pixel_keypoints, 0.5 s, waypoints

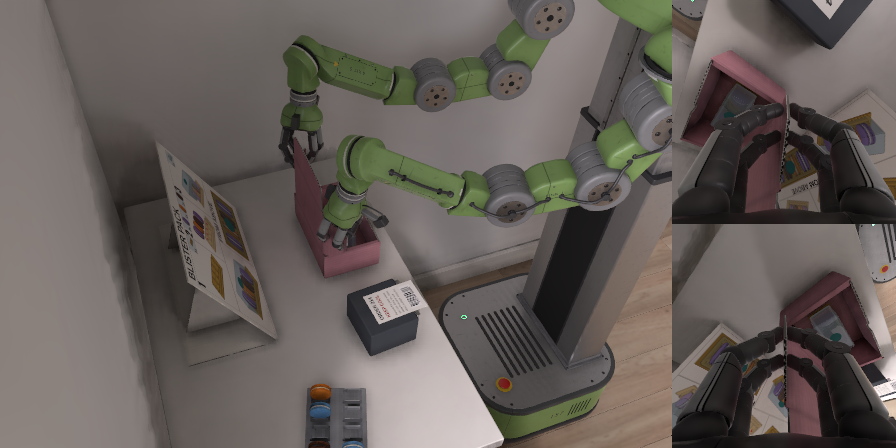R -84 -151 1562, -7 82 57, 95 23 -21, 0, tips 19 -4 146, 18 8 146, -18 7 146, -18 -5 146. L 1 29 1404, -18 60 78, -54 61 -59, 2, tips 18 10 146, 18 -8 145, -18 -10 146, -18 8 145. Base. Camera 1192, 0 -69 -72

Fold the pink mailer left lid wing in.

R475339495466404498472410495t500528481i500461472m500462472r500536473 L514456512501516508502508506t500493497i500506498m500508497r500494497 B500500500
